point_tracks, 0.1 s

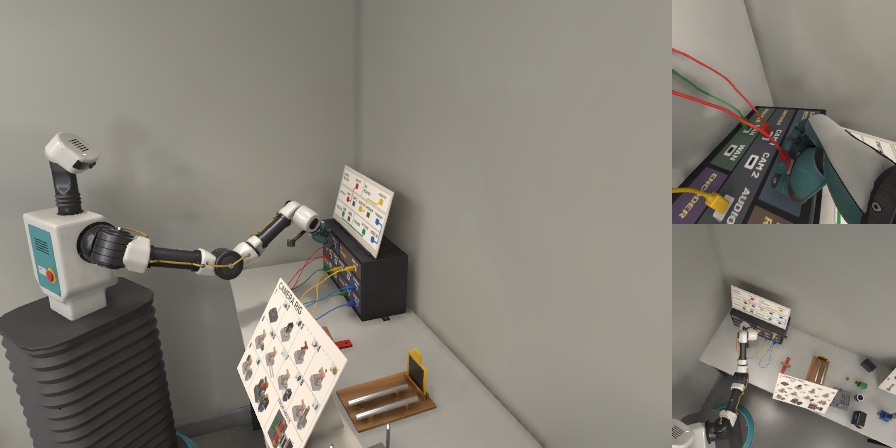R -26 88 1698, 64 62 45, -37 -26 89, 8, tips 18 30 107, 18 61 109, 6 45 62, -10 43 56, -22 42 51. Base. Camera 824, -2 -94 -33
0: (307.8, 226.5, 1.645)
1: (329.7, 246.6, 1.686)
2: (327.1, 244.5, 1.711)
3: (0.018, 0.030, 0.107)
4: (0.018, 0.061, 0.109)
5: (0.006, 0.045, 0.062)
6: (-0.010, 0.043, 0.056)
7: (-0.022, 0.042, 0.051)
base: (0.000, 0.000, 0.000)

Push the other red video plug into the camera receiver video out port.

0: (307.6, 226.4, 1.644)
1: (329.1, 246.3, 1.689)
2: (327.2, 244.8, 1.707)
3: (0.018, 0.051, 0.096)
4: (0.023, 0.039, 0.093)
5: (0.006, 0.045, 0.063)
6: (-0.011, 0.042, 0.056)
